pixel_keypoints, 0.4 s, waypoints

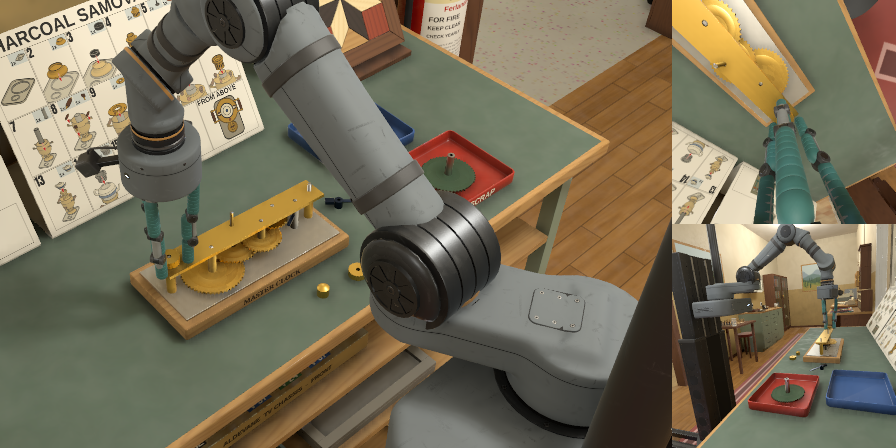R -225 43 1296, -6 74 67, 71 50 -49, 36. Base. Camera 1017, 5 -74 -67

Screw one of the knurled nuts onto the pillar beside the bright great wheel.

R327445500312548486354543515 B500500500
